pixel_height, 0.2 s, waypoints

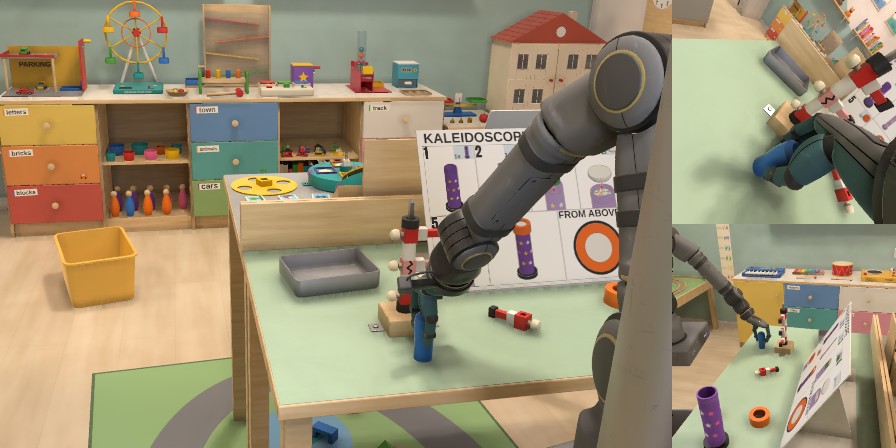R 144 507 955, 0 100 0, -17 0 98, 22, tips 13 18 104, 18 54 106, 3 53 105. Base. Camera 547, 1 34 94, 100 -3 0

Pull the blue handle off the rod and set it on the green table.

R423331041500500500501t500499500i500501500m500501500
